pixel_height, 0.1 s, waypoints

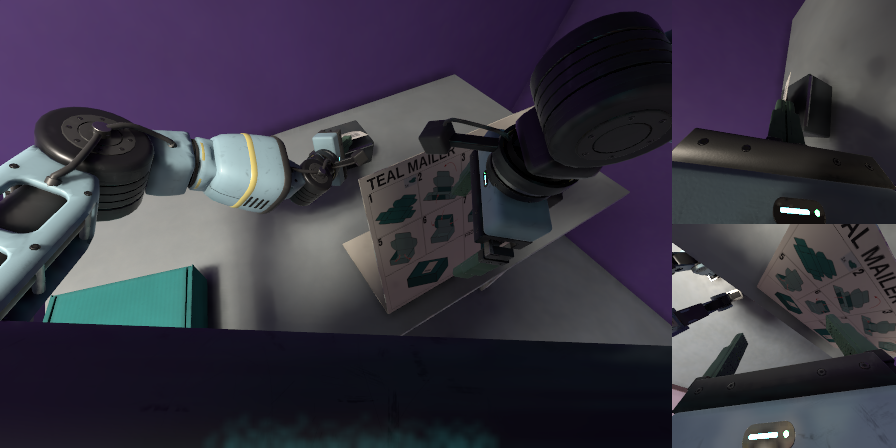R 168 312 208, -3 99 16, 16 -15 98, 110. L 26 456 555, 38 26 89, 16 93 -34, 0. Base. Head 2 56. Camera 593, 0 83 56, 100 0 0

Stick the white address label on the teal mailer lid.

R461226281501500500500 L331138168499500500499 B500500500 E501500
